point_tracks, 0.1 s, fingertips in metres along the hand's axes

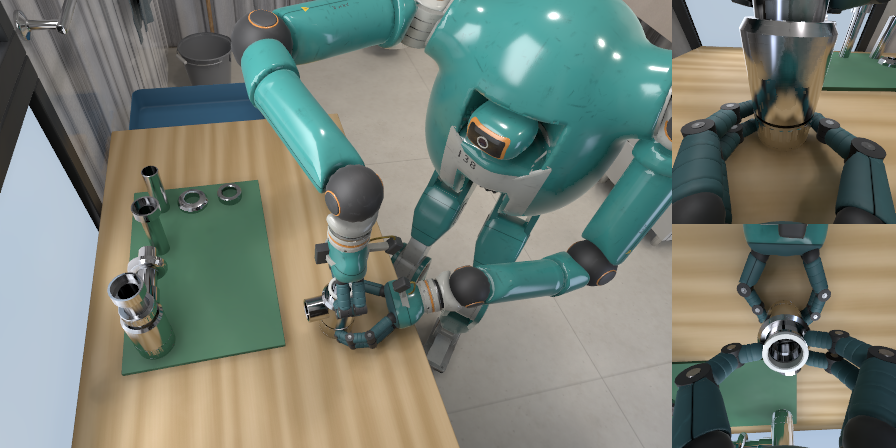R 8 113 731, -7 64 76, 23 75 -62, 37, tips 0 -28 130, 12 27 130, -12 26 130. L 9 168 800, -97 24 5, -16 -77 62, 54, tips 0 36 145, 12 -36 147, -12 -35 146. Base. Camera 1508, 7 -63 -77
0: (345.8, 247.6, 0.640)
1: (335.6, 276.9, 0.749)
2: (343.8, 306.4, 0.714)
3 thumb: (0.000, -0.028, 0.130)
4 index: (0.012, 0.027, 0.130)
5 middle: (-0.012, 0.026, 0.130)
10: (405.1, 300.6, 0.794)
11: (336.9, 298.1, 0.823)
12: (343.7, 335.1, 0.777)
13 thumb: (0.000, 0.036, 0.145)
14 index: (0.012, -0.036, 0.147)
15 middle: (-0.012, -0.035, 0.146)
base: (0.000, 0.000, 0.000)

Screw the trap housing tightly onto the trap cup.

0: (346.4, 247.3, 0.640)
1: (338.0, 280.2, 0.745)
2: (342.1, 302.3, 0.718)
3 thumb: (0.000, -0.025, 0.128)
4 index: (0.012, 0.024, 0.130)
5 middle: (-0.012, 0.024, 0.130)
10: (405.3, 300.5, 0.794)
11: (337.7, 301.6, 0.818)
12: (343.2, 331.1, 0.782)
13 thumb: (0.000, -0.002, 0.131)
14 index: (0.012, -0.005, 0.138)
15 middle: (-0.012, -0.005, 0.138)
